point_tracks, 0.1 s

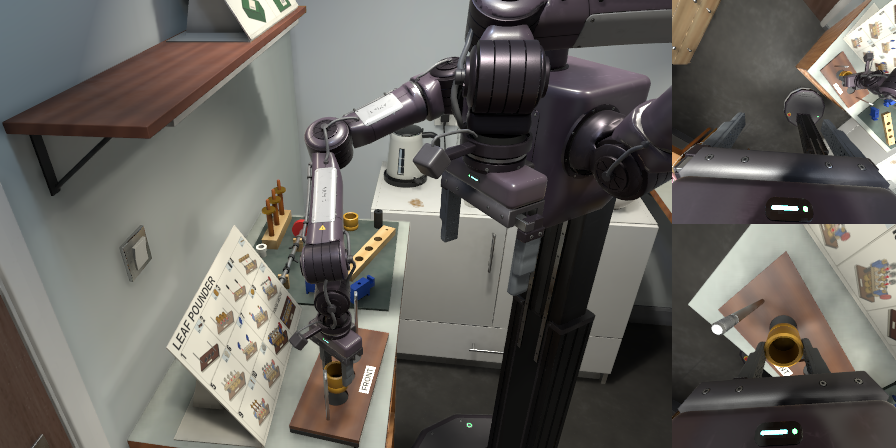R 2 311 1100, 4 85 52, -69 -35 63, 50. L 170 36 612, 4 85 52, -45 -45 77, 110. Base. Camera 930, -4 -85 -52
0: (333.5, 328.3, 1.038)
1: (347.9, 380.0, 1.079)
2: (324.8, 362.4, 1.122)
10: (492.4, 160.0, 0.549)
11: (446.4, 228.4, 0.662)
12: (520.4, 284.3, 0.562)
base: (0.000, 0.000, 0.000)

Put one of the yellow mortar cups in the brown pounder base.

0: (334.0, 330.7, 1.037)
1: (347.8, 382.0, 1.078)
2: (325.6, 365.0, 1.121)
10: (492.3, 160.2, 0.549)
11: (446.3, 228.6, 0.662)
12: (520.3, 284.5, 0.562)
